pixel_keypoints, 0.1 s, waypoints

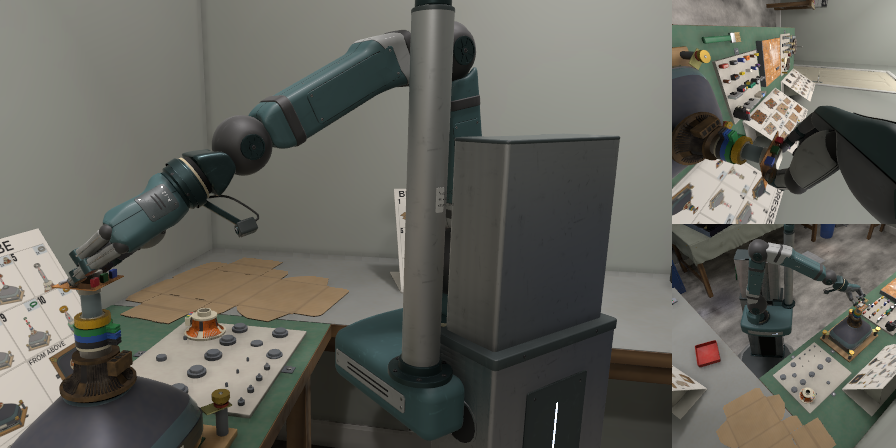R -291 56 628, -74 60 30, -24 18 -95, 17, tips 14 25 124, 15 69 125, 6 44 74. Base. Camera 473, 0 -98 -21

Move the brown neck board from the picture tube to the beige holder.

R319479500264565496247575506t501504500i500494500m500500499 B500500500
